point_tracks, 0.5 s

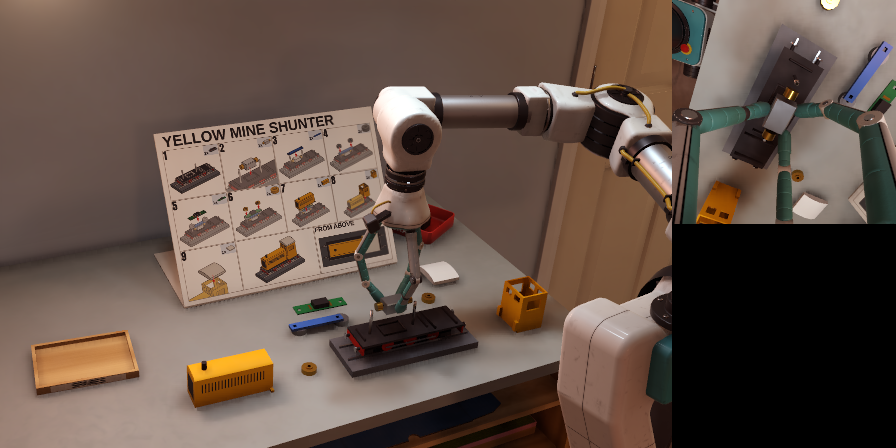R 91 118 1408, -5 87 48, -38 -46 80, 28, tips 0 -23 199, 16 10 199, -17 10 199. Camera 878, 5 -87 -48
0: (398.6, 231.8, 1.350)
1: (398.7, 305.5, 1.389)
2: (385.7, 289.4, 1.428)
3: (0.000, -0.023, 0.199)
4: (0.016, 0.010, 0.199)
5: (-0.017, 0.010, 0.199)

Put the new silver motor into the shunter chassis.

0: (396.6, 252.1, 1.369)
1: (394.5, 321.7, 1.413)
2: (386.0, 310.4, 1.440)
3: (0.000, -0.016, 0.198)
4: (0.016, 0.007, 0.198)
5: (-0.013, 0.004, 0.197)
